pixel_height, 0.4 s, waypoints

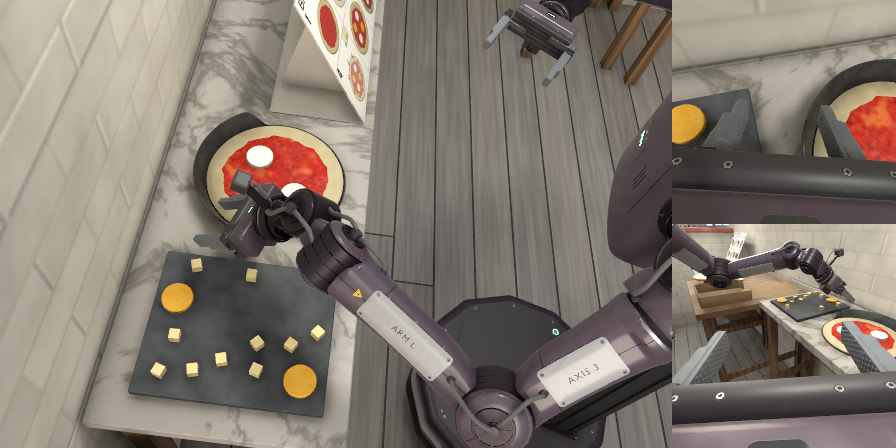R 385 691 785, -58 7 -81, -82 -10 57, 110. L -118 825 506, -71 63 31, 40 0 92, 68. Base. Camera 905, 8 85 53, 100 -9 0

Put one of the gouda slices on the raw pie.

R518059214500500500500 L181288065500487500500 B500500500
